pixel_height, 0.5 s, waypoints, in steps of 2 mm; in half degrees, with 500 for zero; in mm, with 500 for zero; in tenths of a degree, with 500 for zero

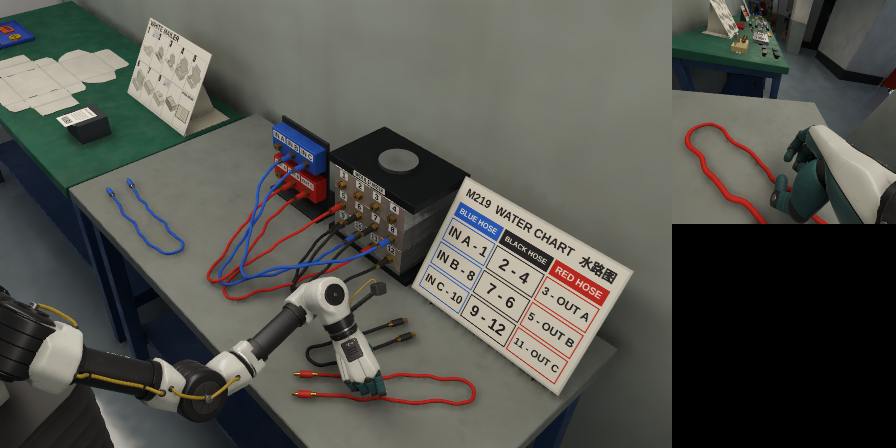R 100 1104 825, 37 93 10, 25 0 -97, 10, tips 17 29 106, 18 65 108, 6 44 75, -10 40 67, -22 39 59. Base. Camera 2010, 1 64 77, 100 -1 0

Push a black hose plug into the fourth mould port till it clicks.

R380380451499500500499t500500501i499500500m500500500r500500500l500500500 B580506557
